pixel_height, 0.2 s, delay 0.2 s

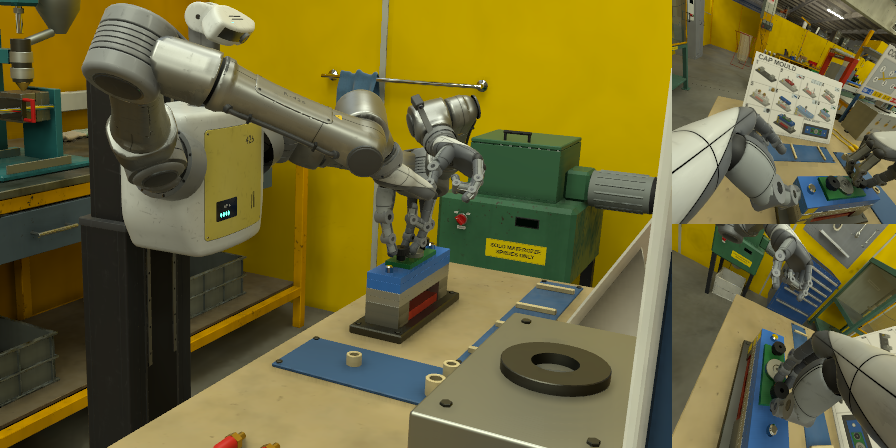R 116 353 1280, 0 100 0, 78 0 63, 21, tips 15 31 134, 26 68 136, 7 69 136, -11 47 60. L 215 304 1466, -34 58 -74, -91 0 42, 30, tips 13 -18 134, 16 -83 135, 7 -47 80, -11 -43 71. Base. Camera 484, 1 24 97, 100 -3 0

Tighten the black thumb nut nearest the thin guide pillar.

R401244133500413501511t499494500i500508500m500508500r500499503 L449192180500500500501t500501500m500499500r500500500 B500500500
